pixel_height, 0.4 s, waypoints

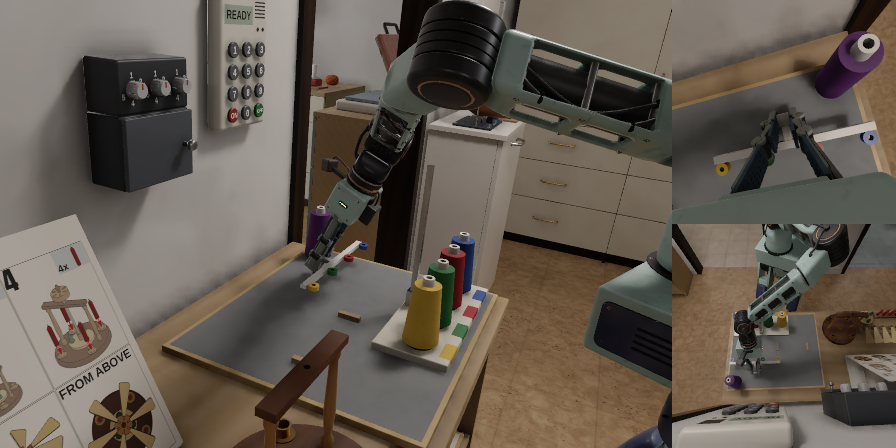R -2 444 987, -38 90 19, 43 0 90, 18. Base. Camera 499, 3 35 94, 100 -8 0

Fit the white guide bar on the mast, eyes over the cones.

R346190206500500498489
